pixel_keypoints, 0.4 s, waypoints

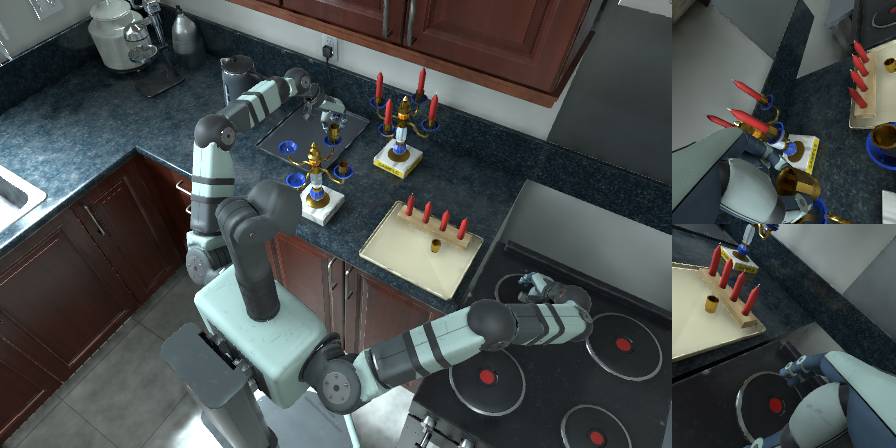R 480 185 1199, -23 55 80, 29 -75 59, 74, tips 12 -4 104, 20 83 105, 5 83 105, -8 34 55. L -4 -280 1374, 1 62 79, -94 28 -20, 14, tips 13 -20 104, 13 -56 105, 5 -38 53, -8 -36 47. Base. Camera 1212, -1 -62 -78

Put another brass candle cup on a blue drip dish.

R713574500684632498686582502t500499500i500499500m500500500r500500500 L468303515467354515473352514t501488497i501511497m500500500r500500500 B500500500
